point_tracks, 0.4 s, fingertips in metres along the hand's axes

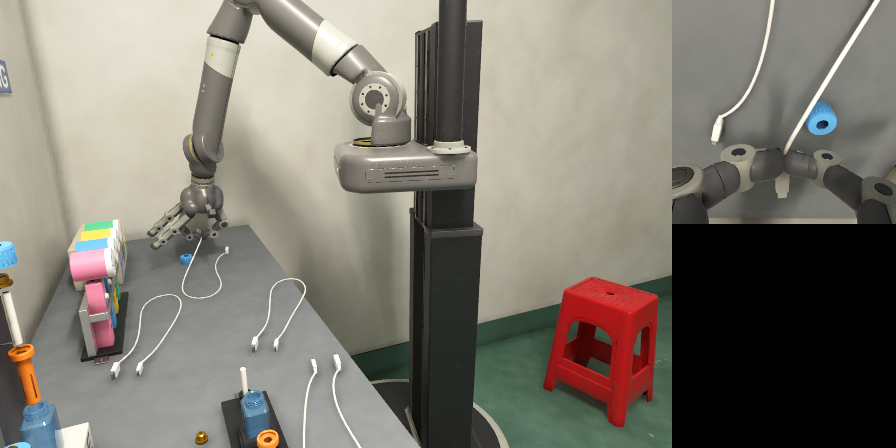R -385 40 1323, -18 84 52, -89 9 -45, 0, tips 0 -12 158, 30 125 157, 0 8 160, -30 126 156. Base. Camera 462, -4 -96 -28
0: (201.1, 200.6, 1.261)
1: (203.4, 236.5, 1.327)
2: (196.2, 237.2, 1.318)
3 thumb: (0.000, -0.012, 0.158)
4 index: (0.030, 0.125, 0.157)
5 middle: (0.000, 0.008, 0.160)
6 ring: (-0.030, 0.126, 0.156)
base: (0.000, 0.000, 0.000)

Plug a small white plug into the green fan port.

0: (202.9, 199.3, 1.215)
1: (198.5, 235.2, 1.282)
2: (191.9, 236.5, 1.268)
3 thumb: (0.000, -0.004, 0.153)
4 index: (0.030, 0.126, 0.156)
5 middle: (0.000, -0.005, 0.153)
6 ring: (-0.030, 0.125, 0.156)
